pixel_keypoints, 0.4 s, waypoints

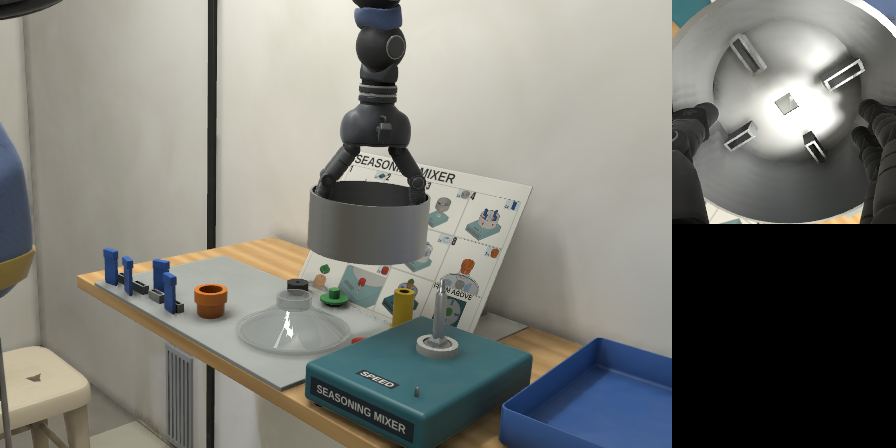R 56 -18 1202, -5 97 26, -100 -3 -8, 140, tips 0 -78 179, 15 84 179, -15 84 179. Base. Camera 523, 5 -97 -25

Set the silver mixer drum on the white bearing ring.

R582358433630477439520475428t500466484i500535481m500531484 B500500500
